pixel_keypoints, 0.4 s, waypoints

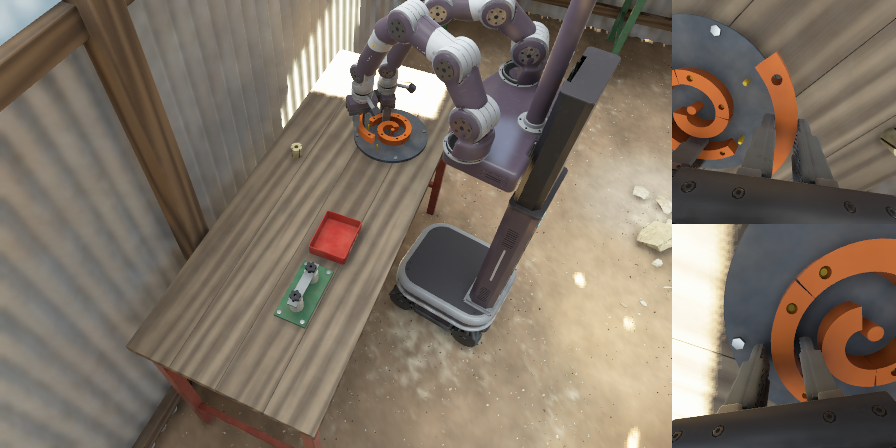R 182 -404 1892, 3 56 83, 13 82 -55, 34. L 84 -334 1730, 0 59 81, -97 21 -15, 22. Base. Camera 2161, -1 -58 -81

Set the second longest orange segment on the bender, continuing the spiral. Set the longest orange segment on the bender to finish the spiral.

R550290488547321488550336488 L525309499520353500528350499 B500500500
